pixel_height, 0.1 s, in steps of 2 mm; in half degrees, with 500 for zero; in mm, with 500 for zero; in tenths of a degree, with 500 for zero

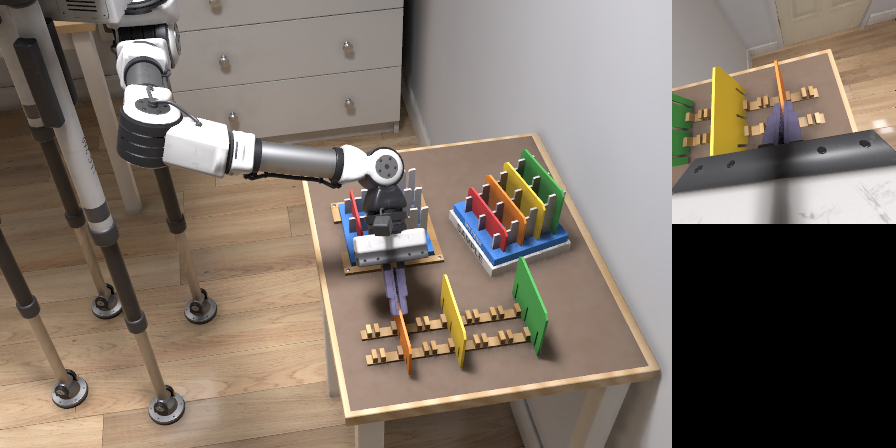R 67 1010 790, 12 69 -72, -99 0 -16, 3. Base. Camera 1881, -2 72 70, 100 3 0

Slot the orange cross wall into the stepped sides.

R397298444500500500497 B500500500
